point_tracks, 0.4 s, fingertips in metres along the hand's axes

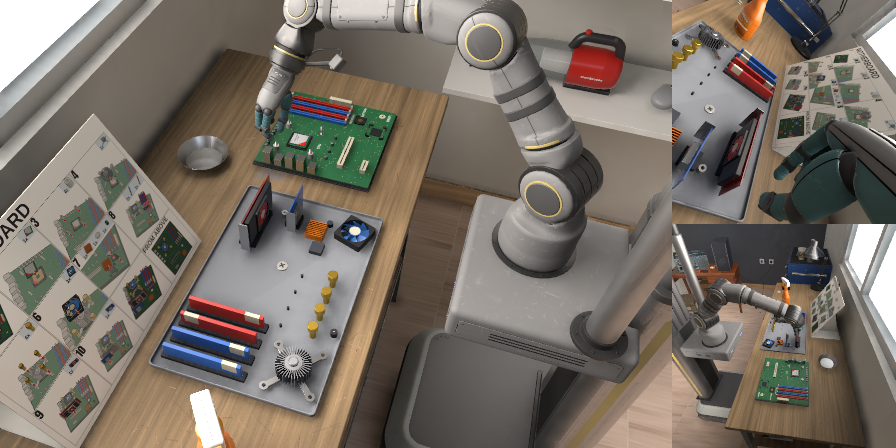R -110 -167 1141, -4 65 76, -61 59 -53, 8, tips 13 25 104, 13 54 105, 5 37 62. Base. Camera 926, 3 -65 -76
0: (271.4, 75.3, 1.049)
1: (279.1, 126.3, 1.148)
2: (268.7, 134.2, 1.133)
3 thumb: (0.013, 0.025, 0.104)
4 index: (0.013, 0.054, 0.105)
5 middle: (0.005, 0.037, 0.062)
base: (0.000, 0.000, 0.000)

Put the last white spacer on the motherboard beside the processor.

0: (268.1, 82.9, 1.052)
1: (274.2, 132.6, 1.152)
2: (268.3, 142.5, 1.134)
3 thumb: (0.013, 0.025, 0.105)
4 index: (0.012, 0.054, 0.105)
